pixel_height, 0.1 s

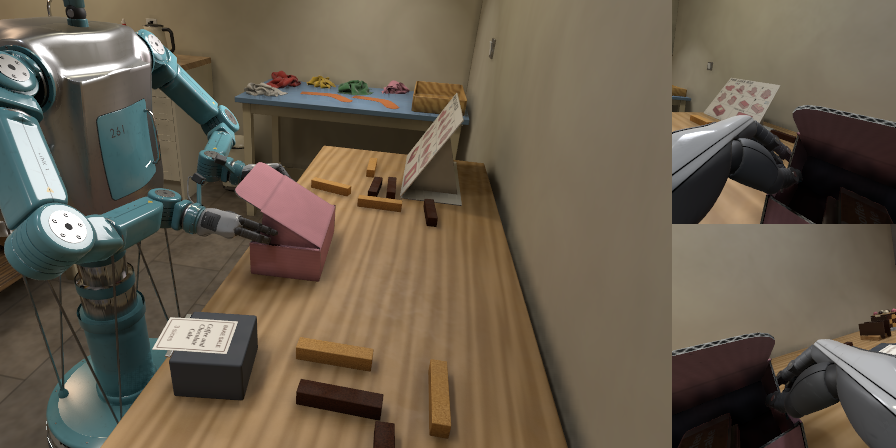R -126 474 858, 81 47 36, 53 -29 -80, 6, tips 19 35 125, 24 62 128, 4 50 124. L -98 476 1080, 68 48 -55, -72 29 -63, 5, tips 19 -36 125, 23 -62 128, 4 -51 125. Base. Camera 576, 2 46 89, 100 -5 0

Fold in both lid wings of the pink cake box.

R265234099499498502501t500498500i501503500m500502500 L287194098501502501502t500501500i500498500m500498500 B500500500
